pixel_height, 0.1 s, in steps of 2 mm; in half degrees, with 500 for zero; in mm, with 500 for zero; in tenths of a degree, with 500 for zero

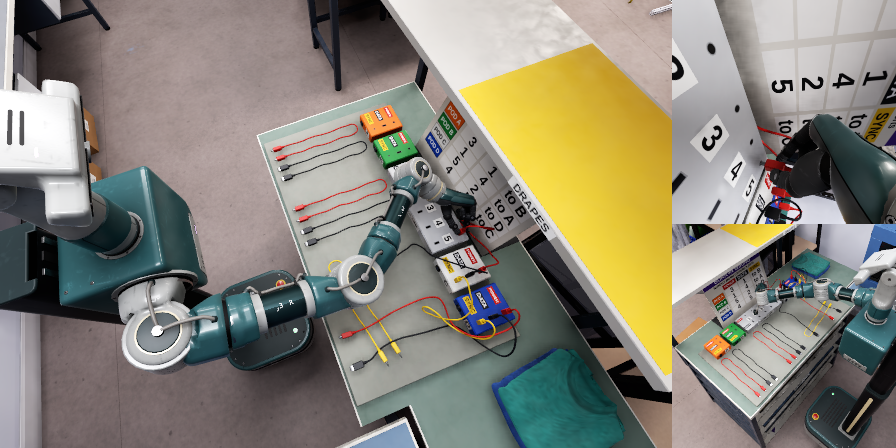R 303 822 318, 28 65 -70, 94 -3 35, 2, tips 16 33 125, 16 57 126, 7 45 64, -10 43 57, -22 42 52. Base. Camera 1723, -5 92 38, 100 5 0

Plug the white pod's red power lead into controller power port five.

R461228450500500500498t502511497i501488496m500500500r500500499l500500500 B500500500
